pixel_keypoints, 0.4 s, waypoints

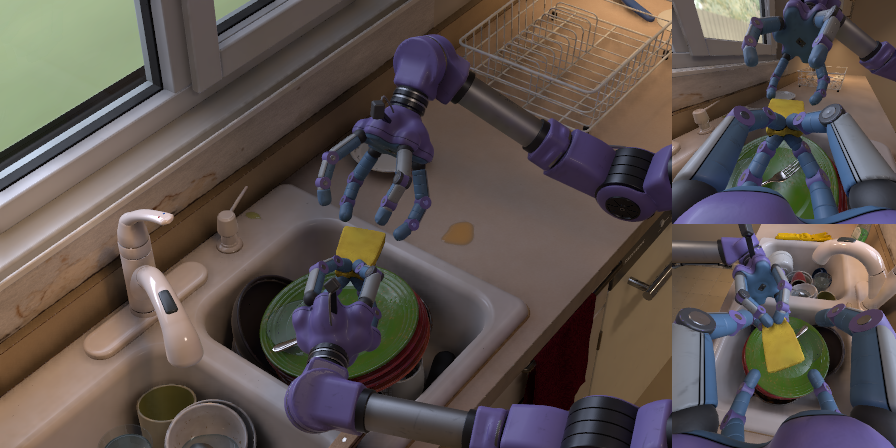R 46 -18 1801, -38 92 -11, -38 -5 92, 121, tips 0 -71 179, 71 0 179, 0 70 179, -70 0 179. L 23 77 1774, 18 -65 74, 68 -46 -57, 11, tips 0 17 173, 13 3 172, -1 -13 172, -13 -1 172. Camera 1362, -3 -75 -66

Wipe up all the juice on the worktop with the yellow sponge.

R547403490537509488501502491t500500500i500500500m500500500r500500500 L500651500518566502509575498t500481488i473497479m501528479r528501479
